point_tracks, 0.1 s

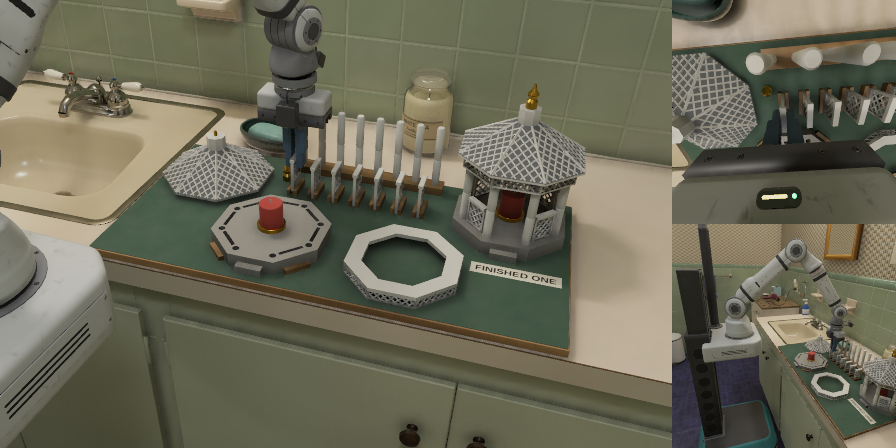R -67 -109 1117, -2 83 56, 96 18 -22, 8. Base. Camera 1413, 2 -83 -56
0: (293.7, 90.2, 1.050)
1: (286.9, 156.4, 1.120)
2: (302.5, 158.9, 1.114)
base: (0.000, 0.000, 0.000)

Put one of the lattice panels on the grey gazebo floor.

0: (290.6, 73.1, 1.027)
1: (284.0, 141.9, 1.097)
2: (299.5, 144.1, 1.091)
